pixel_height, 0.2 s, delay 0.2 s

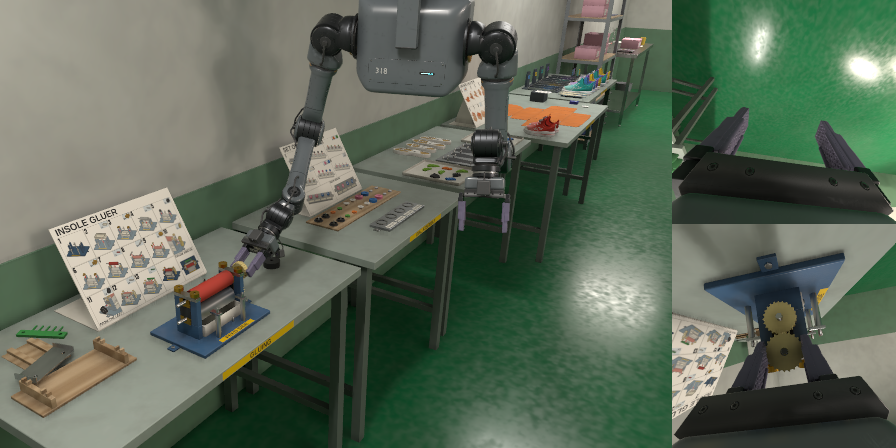R -252 792 1563, -46 50 -74, 85 0 -53, 47. L 380 577 1395, -2 94 -35, 95 -9 -31, 94. Base. Camera 908, 1 38 92, 100 -2 0

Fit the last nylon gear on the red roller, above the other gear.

R239269116500500500483 B500500500
